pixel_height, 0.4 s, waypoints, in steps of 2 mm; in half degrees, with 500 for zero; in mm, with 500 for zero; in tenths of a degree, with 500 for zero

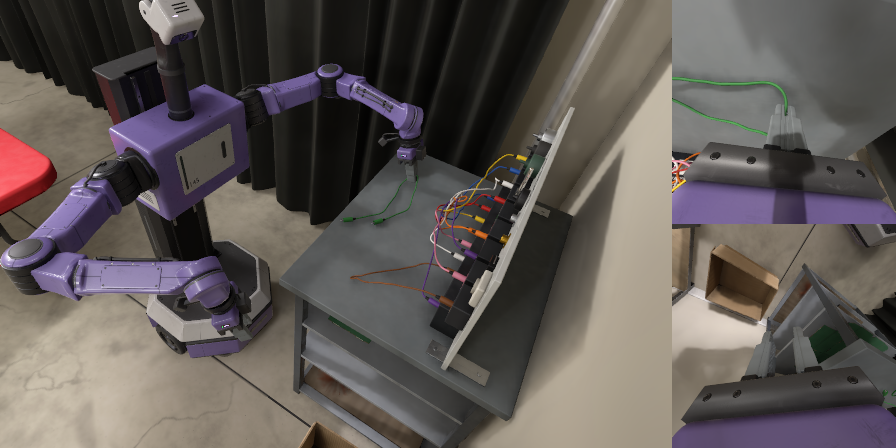R -137 843 470, 29 96 6, -19 0 98, 27. L 324 839 1043, 25 95 -16, 54 0 84, 3. Base. Camera 1674, 6 72 69, 100 -8 0

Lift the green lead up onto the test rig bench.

R244327416500500500500 L412179410500500500498 B500500500
